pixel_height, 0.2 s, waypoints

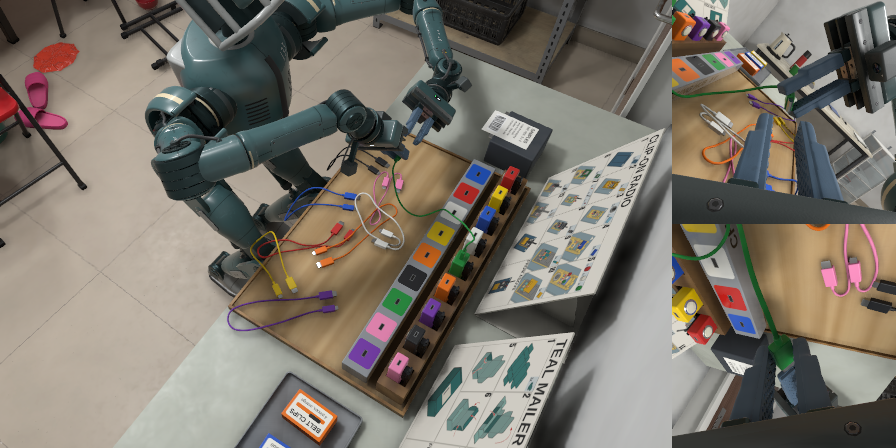R 133 913 777, 55 81 21, -80 43 41, 16. L 170 925 839, -44 0 -90, -77 -51 38, 20. Base. Camera 1081, 0 84 55, 100 0 0

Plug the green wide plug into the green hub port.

R398152168500500500484 L411135159500500500500 B500500500
